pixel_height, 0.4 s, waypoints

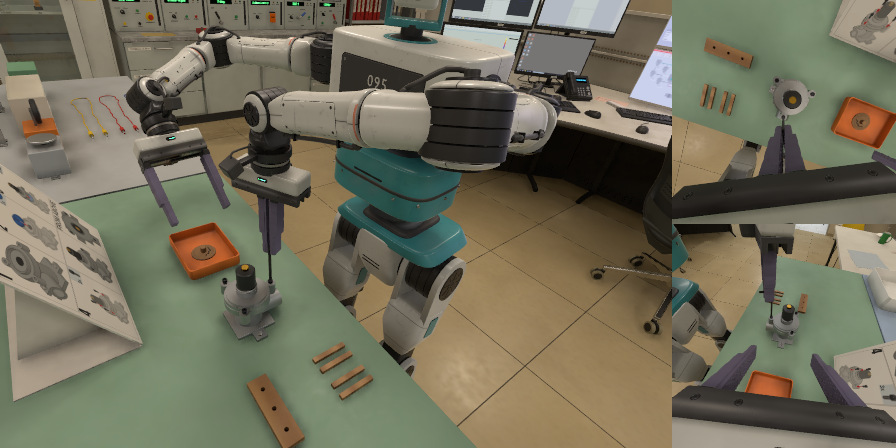R -244 436 645, 48 70 -52, -74 0 -68, 100. L -85 445 558, 0 100 1, -91 0 42, 4. Base. Camera 612, 5 57 82, 100 -8 0

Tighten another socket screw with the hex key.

R199210176 L269244167500443499496
